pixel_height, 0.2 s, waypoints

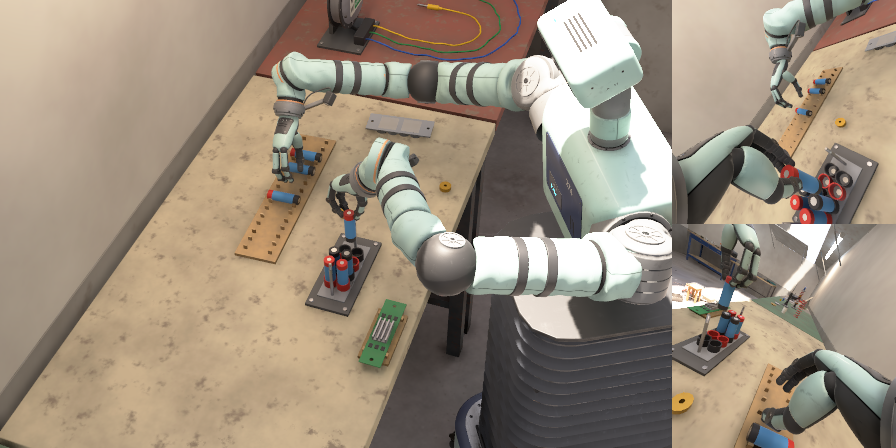R -147 1319 1443, 17 95 -27, -49 -15 -86, 32, tips 13 17 104, 18 62 105, 4 62 105. L -31 1254 1255, 2 100 -2, 81 -2 -58, 13, tips 13 -25 104, 17 -50 105, 4 -52 105. Base. Camera 1422, -3 71 70, 100 5 0

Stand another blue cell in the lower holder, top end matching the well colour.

R284180070523485518501t500500500i500500500m500500500 L349212165500500499487t502481493i499513495m500505498 B500500500
